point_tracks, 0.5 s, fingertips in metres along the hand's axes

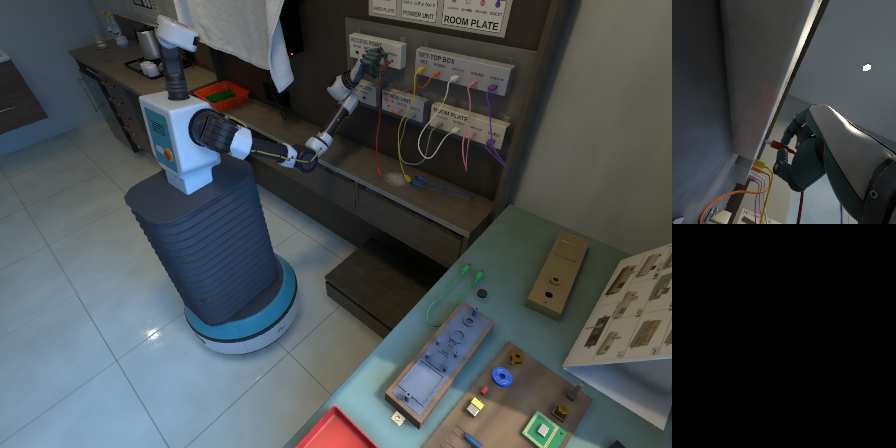R 182 -556 1265, 89 25 -38, -9 -72 -68, 1, tips 18 34 106, 20 54 108, 6 45 63, -11 43 56, -22 42 51. Base. Camera 1643, -7 -73 -68
0: (355.8, 59.5, 1.311)
1: (387.5, 65.3, 1.272)
2: (387.5, 59.2, 1.258)
3 thumb: (0.018, 0.034, 0.106)
4 index: (0.020, 0.054, 0.108)
5 middle: (0.006, 0.045, 0.063)
6 ring: (-0.011, 0.043, 0.056)
7 little: (-0.022, 0.042, 0.051)
base: (0.000, 0.000, 0.000)

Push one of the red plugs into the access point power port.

0: (356.6, 59.3, 1.313)
1: (388.2, 64.8, 1.275)
2: (388.3, 58.9, 1.261)
3 thumb: (0.018, 0.037, 0.104)
4 index: (0.021, 0.046, 0.103)
6 ring: (-0.011, 0.043, 0.055)
